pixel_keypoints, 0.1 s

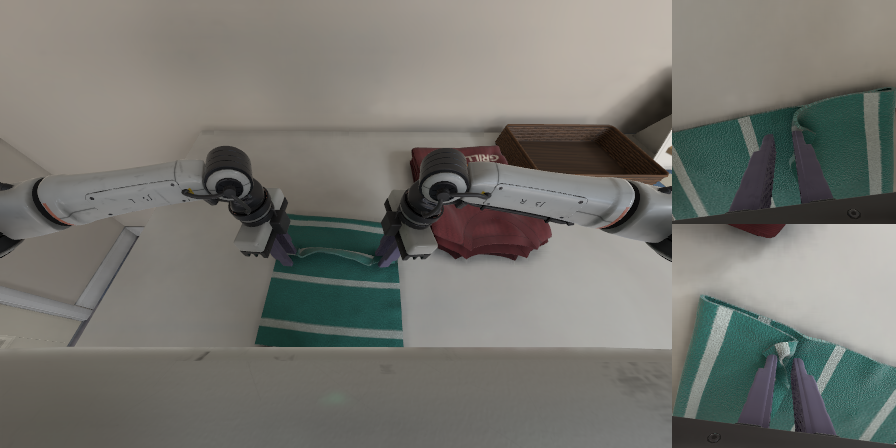R 111 79 529, -16 57 81, 14 82 -55, 18. L -113 75 533, 16 57 80, 16 -82 55, 21. Base. Head 0 56. Camera 1312, 0 -56 -83

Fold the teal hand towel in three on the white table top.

R568505474545533487550562473 L430501472452530484447559473 B500500500
